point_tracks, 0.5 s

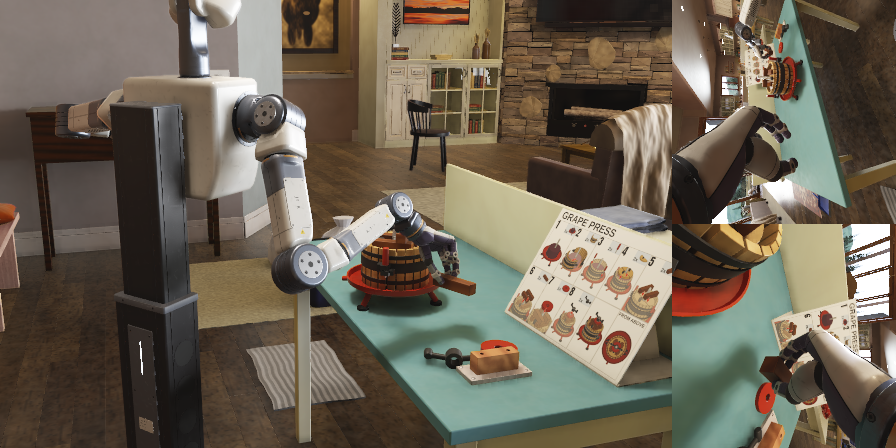R 272 133 1762, 33 93 -14, 74 -17 65, 22, tips 14 27 124, 24 64 126, 6 65 125, -10 42 56, -22 42 51. L -317 -131 2226, 47 65 60, -68 -17 71, 32, tips 15 -23 125, 23 -70 125, 7 -71 126, -10 -40 66, -22 -39 60. Base. Camera 714, 0 -97 -25
0: (427.7, 231.2, 1.779)
1: (439.0, 278.2, 1.748)
2: (450.0, 274.5, 1.776)
3: (0.014, 0.027, 0.124)
4: (0.024, 0.064, 0.126)
5: (0.006, 0.065, 0.125)
6: (-0.010, 0.042, 0.056)
7: (-0.022, 0.042, 0.051)
10: (212.2, 154.2, 2.154)
11: (229.3, 180.1, 2.245)
12: (238.9, 182.2, 2.207)
13: (0.015, -0.023, 0.125)
14: (0.023, -0.070, 0.125)
15: (0.007, -0.071, 0.126)
16: (-0.010, -0.040, 0.066)
17: (-0.022, -0.039, 0.060)
base: (0.000, 0.000, 0.000)

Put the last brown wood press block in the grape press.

0: (420.0, 216.4, 1.806)
1: (438.5, 260.3, 1.792)
2: (442.4, 257.5, 1.815)
3: (0.017, 0.050, 0.117)
4: (0.022, 0.052, 0.122)
5: (0.005, 0.056, 0.121)
10: (212.2, 154.2, 2.154)
11: (229.3, 180.1, 2.245)
12: (238.9, 182.2, 2.208)
13: (0.014, -0.023, 0.125)
14: (0.024, -0.070, 0.125)
15: (0.007, -0.070, 0.126)
17: (-0.021, -0.039, 0.060)
